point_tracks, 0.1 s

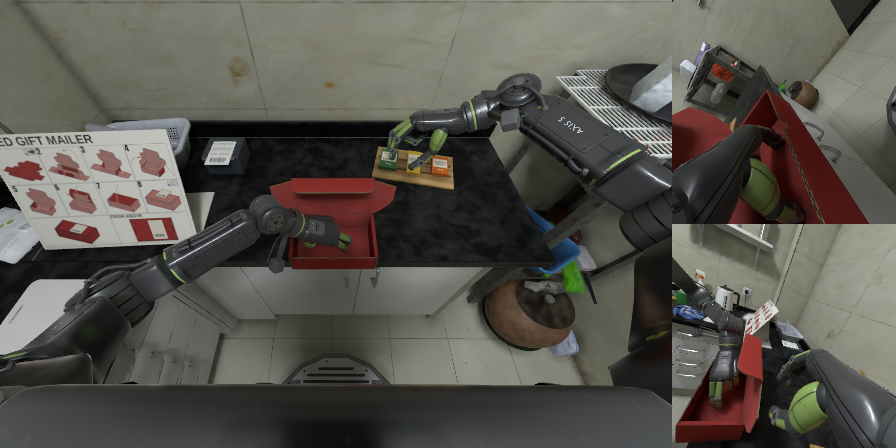R 152 -145 565, -43 65 63, -86 -50 -7, 35, tips 15 23 124, 24 72 125, 6 72 125, -10 40 66, -21 39 59. L -27 62 693, 3 35 94, -100 0 3, 88, tips 12 4 124, 22 -98 125, 7 -98 125, -10 -41 64, -21 -39 59. Base. Head 0 55. Camera 1413, 0 -57 -82
0: (439.9, 107.7, 0.490)
1: (413.2, 164.4, 0.567)
2: (392.6, 151.7, 0.563)
3: (0.015, 0.023, 0.124)
4: (0.024, 0.072, 0.125)
5: (0.006, 0.072, 0.125)
6: (-0.010, 0.040, 0.066)
7: (-0.021, 0.039, 0.059)
10: (321.5, 231.8, 0.580)
11: (305.5, 245.8, 0.694)
12: (344.7, 245.8, 0.691)
13: (0.012, 0.004, 0.124)
14: (0.022, -0.098, 0.125)
15: (0.007, -0.098, 0.125)
16: (-0.010, -0.041, 0.064)
17: (-0.021, -0.039, 0.059)
base: (0.000, 0.000, 0.000)
head: (0.002, 0.960)

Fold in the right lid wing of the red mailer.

0: (438.3, 112.3, 0.520)
1: (413.2, 167.3, 0.589)
2: (392.4, 152.8, 0.592)
3: (0.015, 0.019, 0.125)
4: (0.024, 0.074, 0.125)
5: (0.006, 0.074, 0.125)
10: (320.6, 234.8, 0.590)
11: (304.9, 248.4, 0.704)
12: (343.2, 248.7, 0.701)
13: (0.015, 0.004, 0.125)
14: (0.023, -0.098, 0.125)
